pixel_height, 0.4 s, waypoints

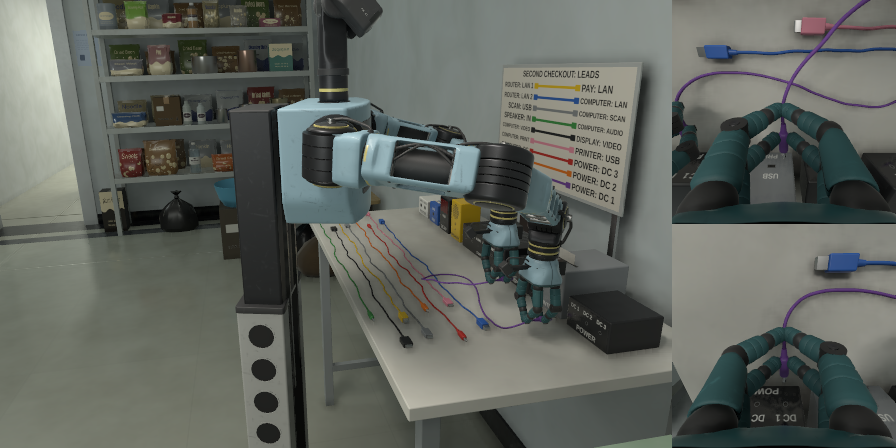R 404 515 1004, -4 100 -1, -19 0 98, 0, tips 19 -4 130, 19 5 131, -19 11 130, -19 -10 130. L 366 483 1149, -4 100 -1, -18 0 98, 0, tips 19 3 131, 19 -6 132, -19 -11 131, -19 10 130. Base. Camera 560, -1 29 96, 100 3 0

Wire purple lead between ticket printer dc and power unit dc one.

R544314045500501501500t500530478i500457461m500459466r500541467 L496275077500500500501t500468475i500544458m500542465r500458465 B500500500
